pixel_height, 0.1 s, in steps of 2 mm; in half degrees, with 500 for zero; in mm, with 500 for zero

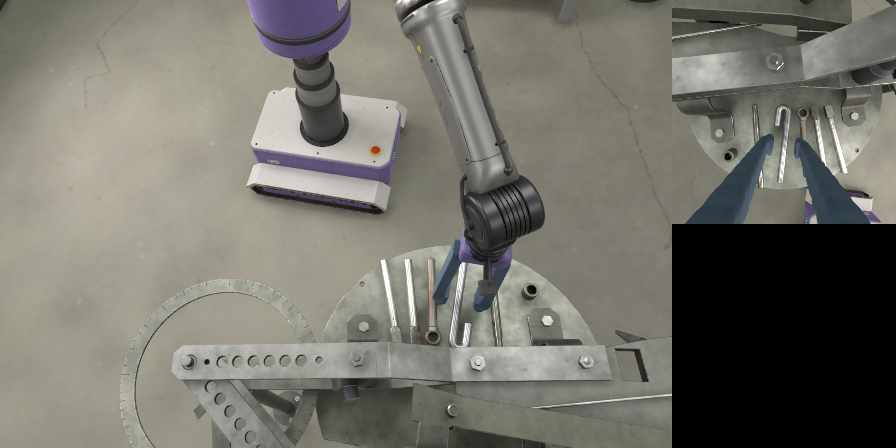R 167 1058 308, 0 100 0, -97 -1 23, 54. Camera 1894, -9 90 42, 100 10 0

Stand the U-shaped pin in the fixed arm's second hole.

R460294413500500500471
